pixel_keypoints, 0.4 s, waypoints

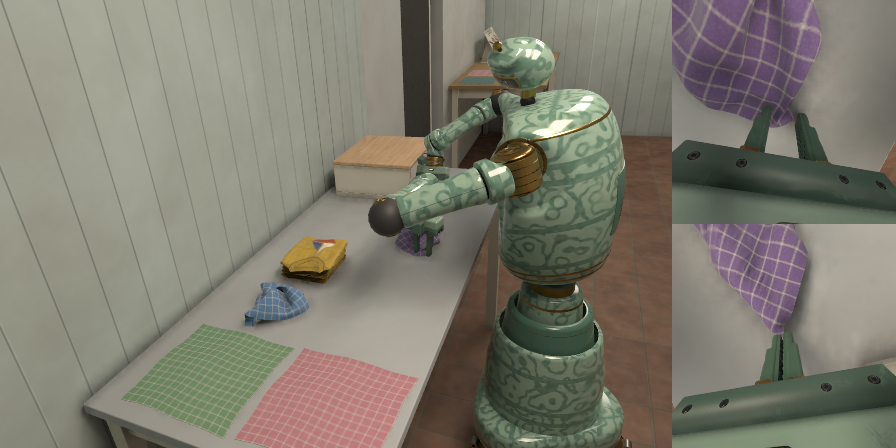R 335 -86 1800, -12 99 6, -88 -13 46, 2. L 267 81 1540, 6 89 46, 80 23 -56, 31. Base. Camera 1558, -9 -90 -43

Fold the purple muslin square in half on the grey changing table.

R596413500596463499588462501 L586488501593542501578536501 B500500500
